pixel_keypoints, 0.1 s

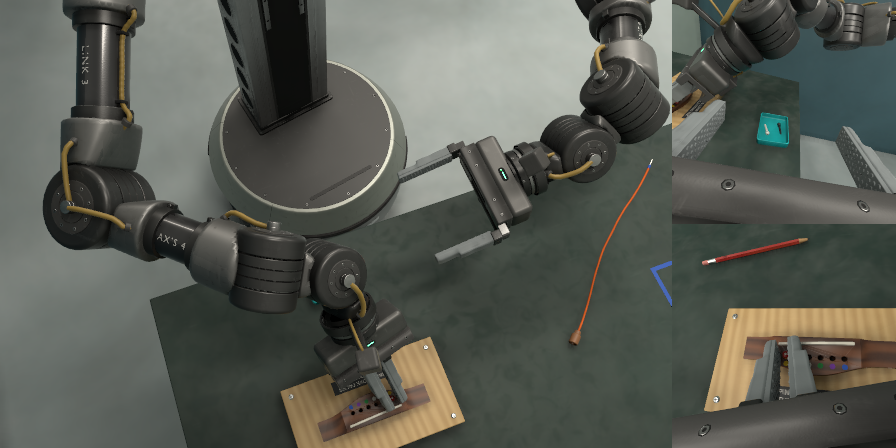R 73 224 795, 41 81 43, -83 53 -20, 10. L 116 -12 789, -91 40 7, -36 -87 33, 110. Camera 868, 0 -35 -94

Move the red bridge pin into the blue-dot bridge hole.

R519654500561747499549761501
